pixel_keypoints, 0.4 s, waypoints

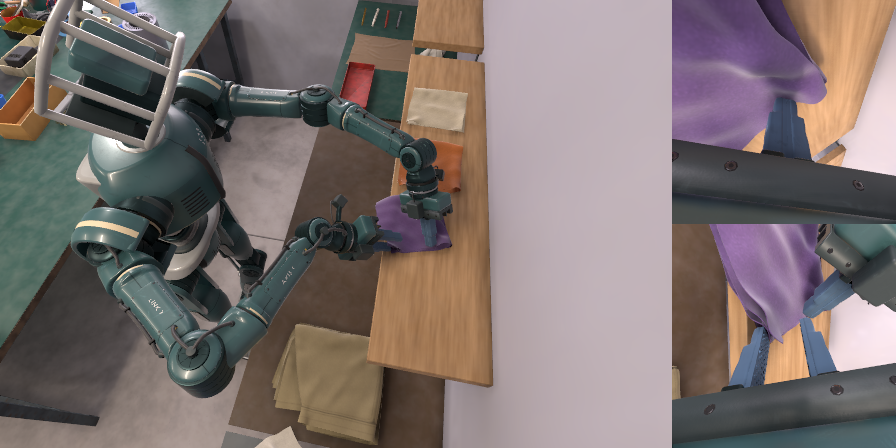R 127 41 852, 82 10 56, 51 -56 -65, 32. L 223 39 869, 23 89 39, 61 18 -77, 0. Base. Camera 1929, 0 -53 -85

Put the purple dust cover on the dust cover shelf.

R512521505548534500558520508 L586454502597525499589522505
